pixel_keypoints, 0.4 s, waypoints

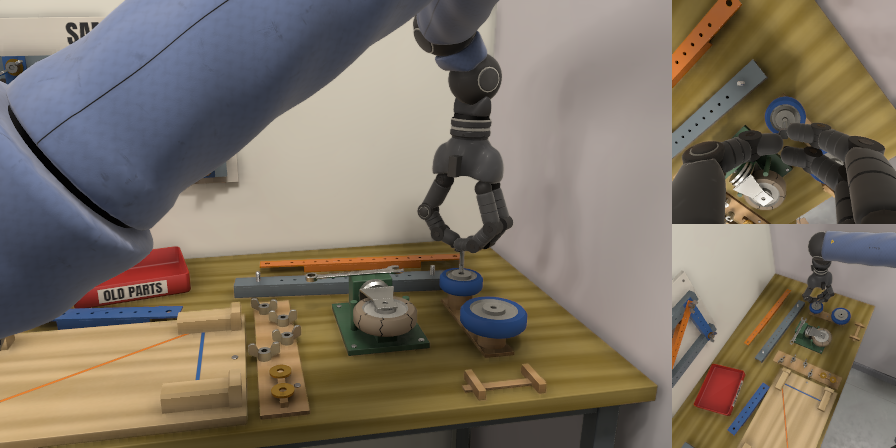R 199 37 944, -2 96 28, 78 19 -60, 0, tips 0 -13 158, 15 12 160, -15 7 159. Base. Camera 434, -2 -95 -30

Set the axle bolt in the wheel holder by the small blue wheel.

R629437505617543503626546506t500503499i500496498m500500500 B500500500
